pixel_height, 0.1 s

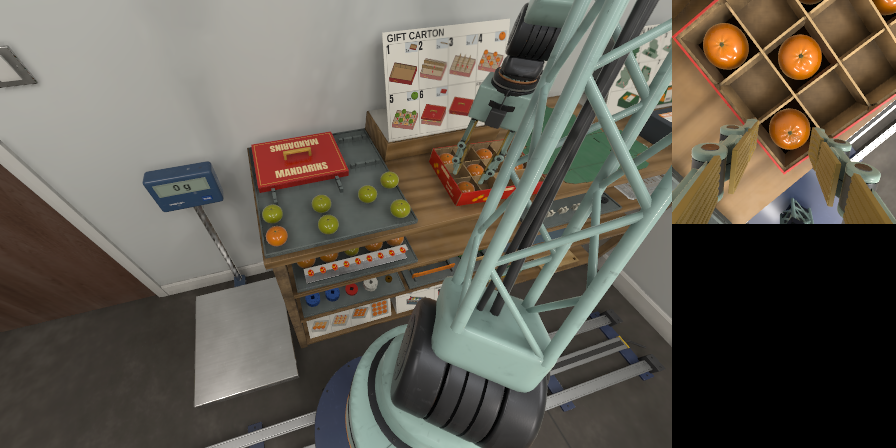R 382 541 614, 0 100 0, 83 0 -56, 59. Camera 640, 0 79 61, 100 0 0

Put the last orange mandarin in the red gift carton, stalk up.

R459168113500497500500
